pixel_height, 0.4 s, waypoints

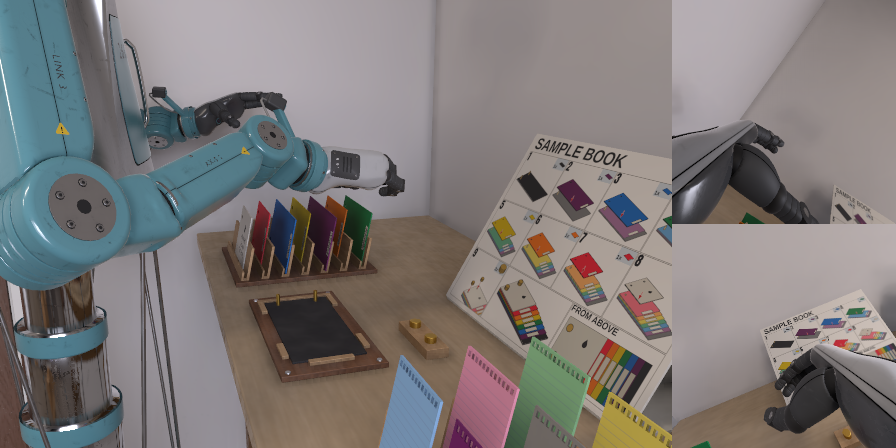R 49 176 903, 21 44 87, 98 -4 -22, 26, tips 15 24 125, 21 65 126, 4 66 126. L -154 98 1241, 75 6 -66, -63 34 -70, 96, tips 15 12 123, 21 -106 124, 4 -106 125. Base. Camera 384, 0 25 97, 100 1 0

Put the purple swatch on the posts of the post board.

R361193181492474512485t500507500i500497500m500496500 L256110286 B500500500
